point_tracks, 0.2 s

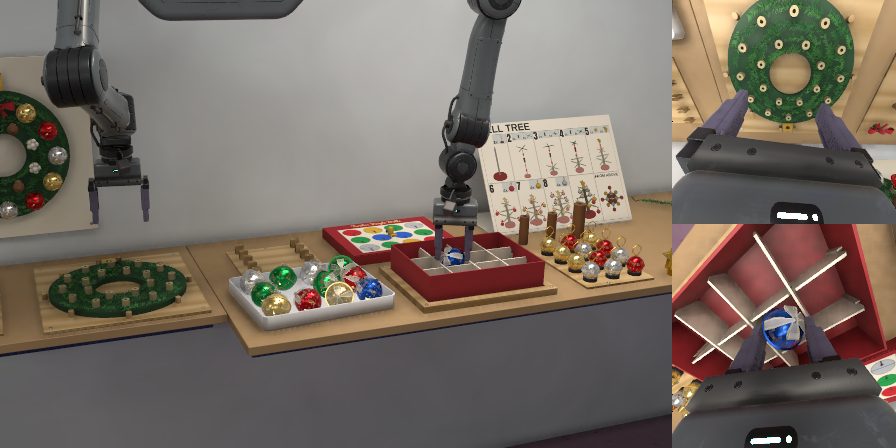R 261 66 2138, -1 95 32, -100 -4 7, 53. L -462 -17 2053, 0 95 32, -98 5 -17, 94. Base. Camera 818, 0 -95 -32
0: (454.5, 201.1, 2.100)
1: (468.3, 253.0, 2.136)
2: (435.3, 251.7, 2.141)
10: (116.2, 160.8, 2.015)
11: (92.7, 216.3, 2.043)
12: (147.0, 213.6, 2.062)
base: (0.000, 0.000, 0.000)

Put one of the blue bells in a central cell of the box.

0: (454.5, 201.4, 2.101)
1: (471.8, 253.4, 2.136)
2: (432.0, 252.0, 2.142)
10: (116.2, 160.8, 2.015)
11: (92.8, 216.3, 2.043)
12: (147.1, 213.6, 2.063)
